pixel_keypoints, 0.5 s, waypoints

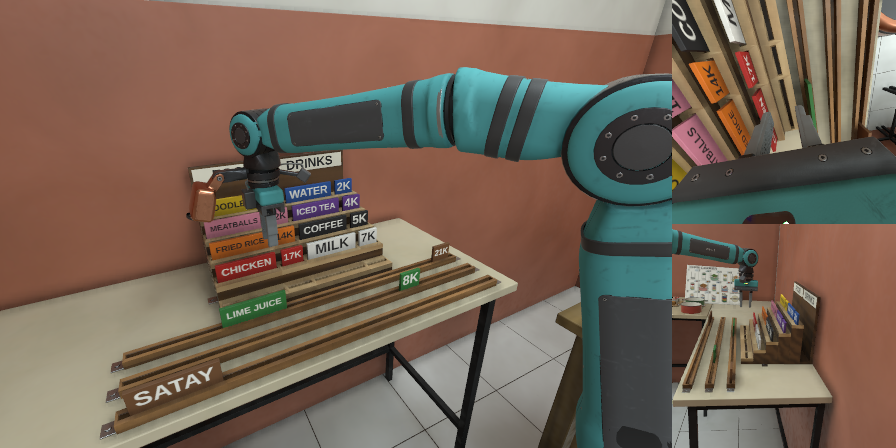R -145 28 720, 2 91 40, 45 35 -82, 32. Base. Camera 463, -2 -92 -40

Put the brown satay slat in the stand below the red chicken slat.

R351542226363621254367648237 B500500500
